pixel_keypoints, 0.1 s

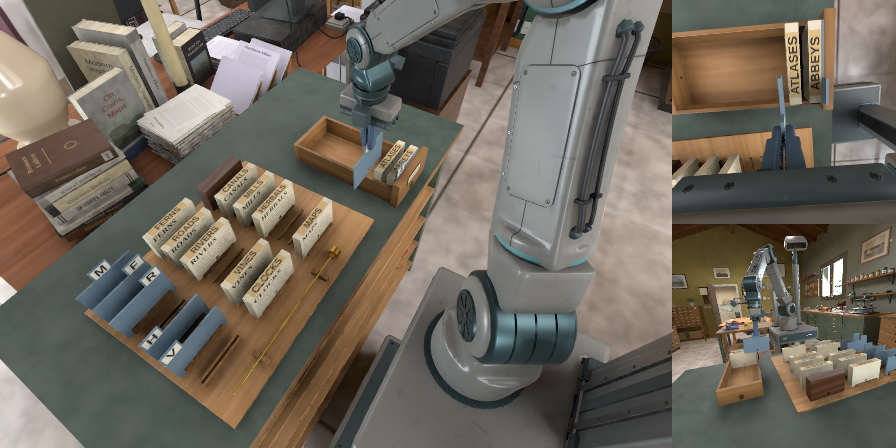R 71 -176 775, 5 55 84, 84 43 -33, 3. Base. Camera 697, -2 -59 -81

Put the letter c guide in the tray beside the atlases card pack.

R546291539540358534546362537 B500500500
